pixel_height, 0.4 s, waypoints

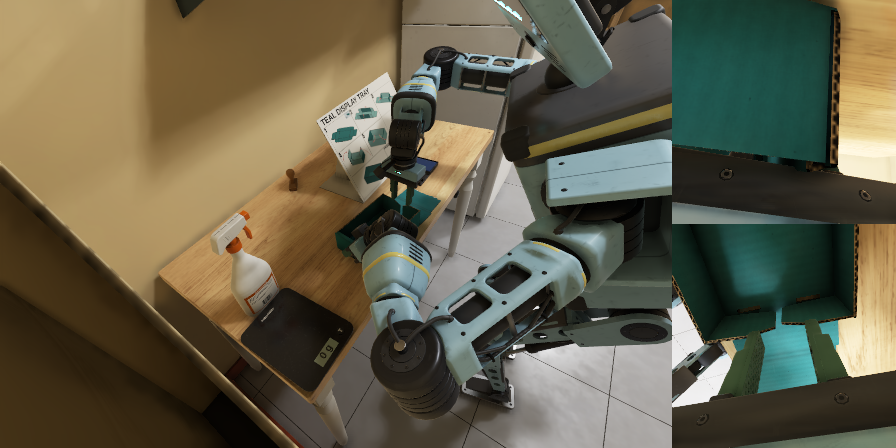R 125 588 697, -1 100 1, -75 -1 66, 39. L -35 631 548, -52 74 43, -67 -5 -74, 26. Base. Camera 658, -8 69 72, 99 12 0

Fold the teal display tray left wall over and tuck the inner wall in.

R401199061499500498499 L349249026495499497474 B500500500
